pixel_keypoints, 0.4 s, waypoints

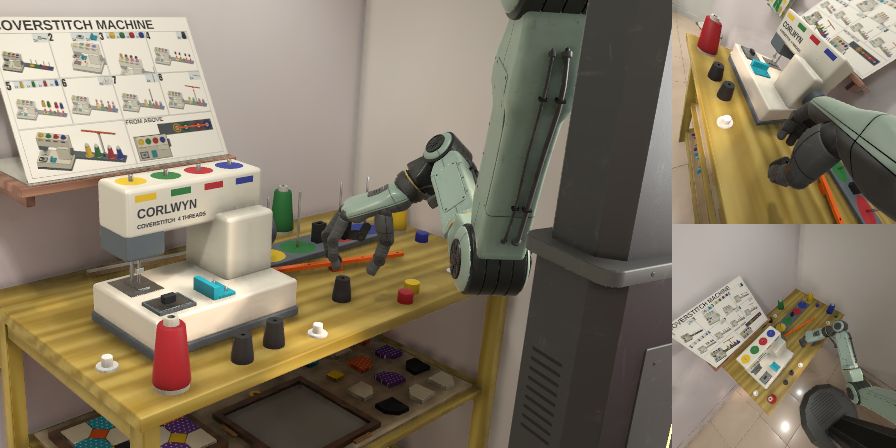R 35 72 1460, -19 93 33, -98 -21 1, 47, tips 20 23 149, 31 89 150, 8 89 150, -13 48 79. Base. Camera 615, 6 -95 -31

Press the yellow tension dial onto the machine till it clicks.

R578477564586569553553553574t500500500i500500500m500500500r500500500
